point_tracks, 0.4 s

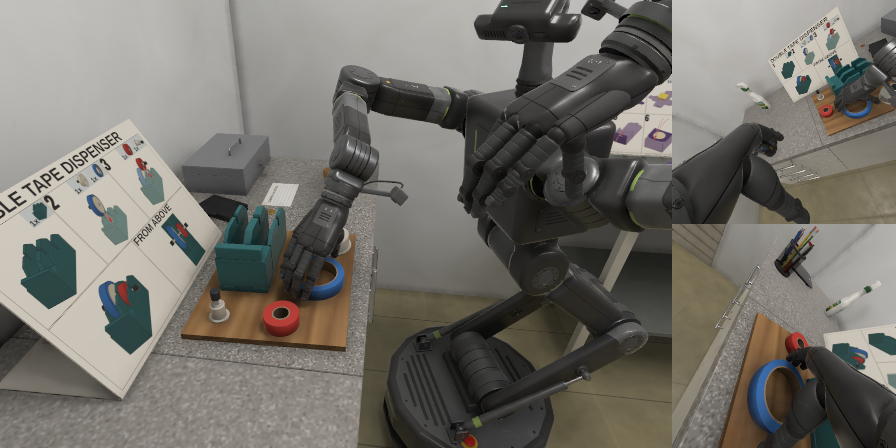R -32 93 750, -16 79 59, -43 48 -76, 96, tips 15 -20 119, 21 112 121, 4 112 122, -13 114 118, -28 110 98. L 194 -33 415, -1 84 54, 99 -7 12, 96, tips 15 12 123, 21 -106 124, 4 -106 125, -13 -107 122, -28 -104 102. Base. Camera 513, 1 -85 -53
0: (327.8, 221.9, 0.679)
1: (331.6, 255.7, 0.794)
2: (302.7, 291.4, 0.705)
3: (0.015, -0.020, 0.119)
4: (0.021, 0.112, 0.121)
5: (0.004, 0.112, 0.122)
6: (-0.013, 0.114, 0.118)
7: (-0.028, 0.110, 0.098)
10: (557.1, 69.8, 0.350)
11: (573.0, 188.0, 0.422)
12: (468.6, 194.4, 0.408)
13: (0.015, 0.012, 0.123)
14: (0.021, -0.106, 0.124)
15: (0.004, -0.106, 0.125)
16: (-0.013, -0.107, 0.122)
17: (-0.028, -0.104, 0.102)
base: (0.000, 0.000, 0.000)

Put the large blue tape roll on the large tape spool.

0: (327.9, 223.6, 0.680)
1: (331.6, 257.1, 0.795)
2: (302.9, 292.9, 0.707)
3: (0.015, -0.015, 0.121)
4: (0.021, 0.107, 0.123)
5: (0.004, 0.104, 0.125)
6: (-0.012, 0.105, 0.122)
7: (-0.028, 0.102, 0.104)
10: (557.2, 69.7, 0.351)
11: (573.0, 188.0, 0.422)
12: (468.7, 194.2, 0.408)
